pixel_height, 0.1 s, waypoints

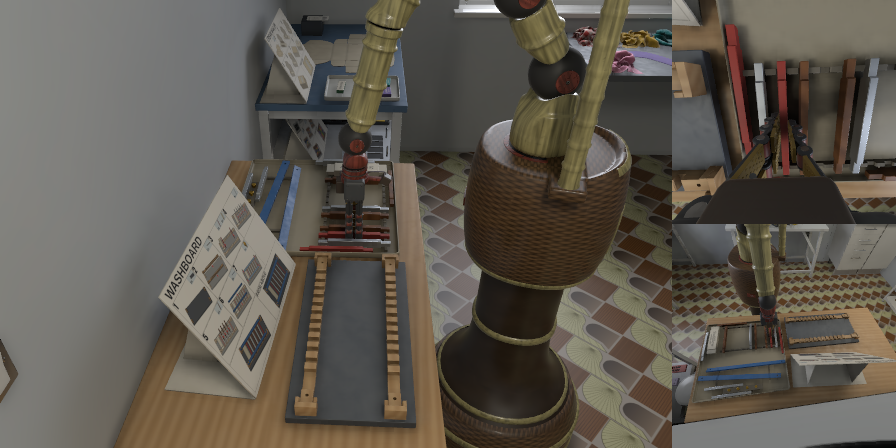R 38 914 1232, 0 100 0, 4 0 100, 11. Base. Camera 950, -1 59 81, 100 1 0

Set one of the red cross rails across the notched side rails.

R353220076500499499489 B501500500
